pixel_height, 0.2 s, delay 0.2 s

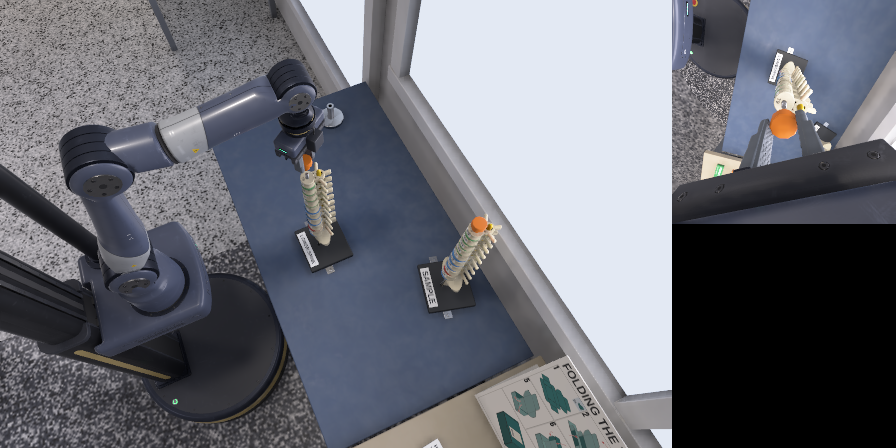R -92 797 524, 0 100 0, 51 0 86, 30. Base. Camera 1287, -3 91 42, 100 3 0

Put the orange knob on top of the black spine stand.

R303160487500500500470 B500500500
